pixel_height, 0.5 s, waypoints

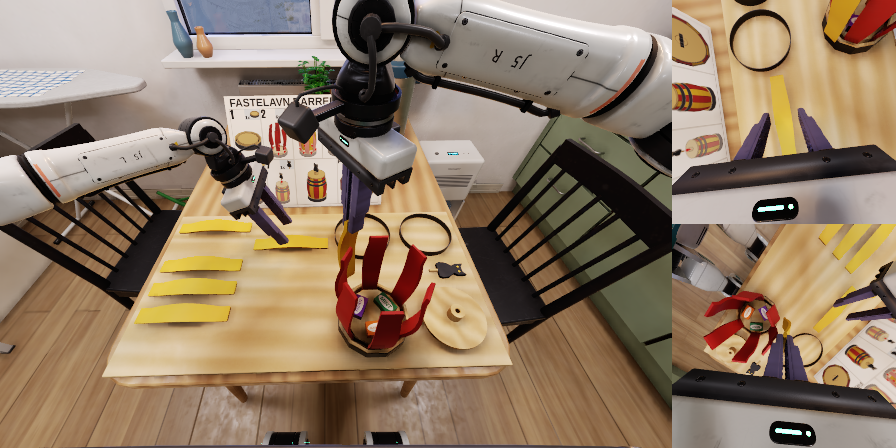R 27 301 269, -1 100 2, -53 -2 84, 5. L -125 461 387, 39 92 -2, 0 -2 -100, 52. Base. Head 0 49. Camera 538, 0 75 66, 100 0 0

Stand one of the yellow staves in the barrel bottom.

R359229231498501499495 L286229069502497505500 B500500500 E499500
